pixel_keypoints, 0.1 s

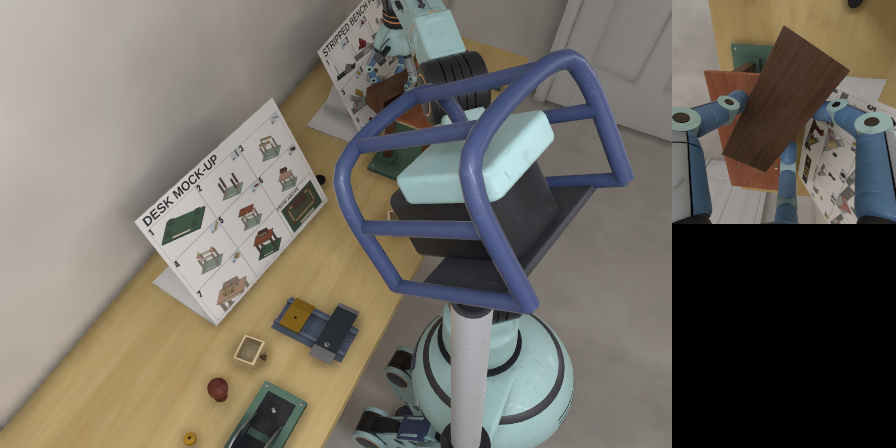R 134 -324 1355, 5 65 76, -56 -61 56, 59, tips 0 -45 147, 26 21 145, -27 21 145. Base. Camera 1167, 1 -59 -80

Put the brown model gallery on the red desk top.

R566205516574282521554265511t500515497i494491498m505492498 B500500500
